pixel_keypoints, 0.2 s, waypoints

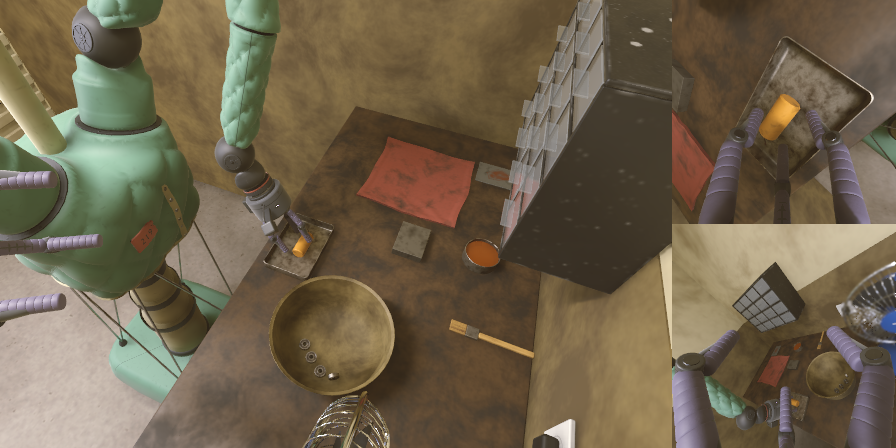R -232 14 352, 98 -9 19, 17 84 -51, 102. L -92 32 911, 43 70 57, -74 63 -22, 56. Camera 767, 2 -62 -78

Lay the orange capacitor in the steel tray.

R111543500251442500228619500 L425442467441517469467486470
